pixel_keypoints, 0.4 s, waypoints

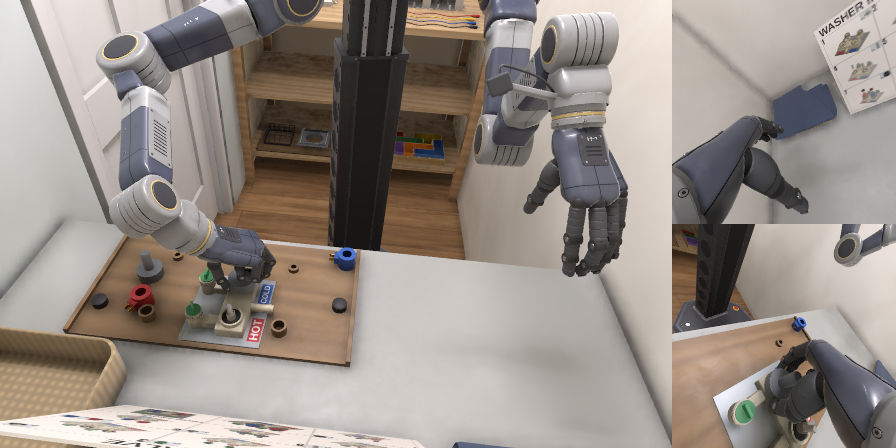R -162 93 794, -4 74 67, 90 -26 34, 39, tips 15 19 124, 24 73 125, 6 73 125, -10 40 62, -21 39 56. L 281 14 602, -5 75 65, -14 -65 74, 96, tips 15 12 123, 21 -106 124, 4 -106 125, -13 -107 122, -28 -104 102. Base. Camera 657, 4 -74 -67

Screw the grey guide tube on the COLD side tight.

R398502498395571520416584478t502509499i499495499m499495499r500500496l500500497 L750398500 B500500500
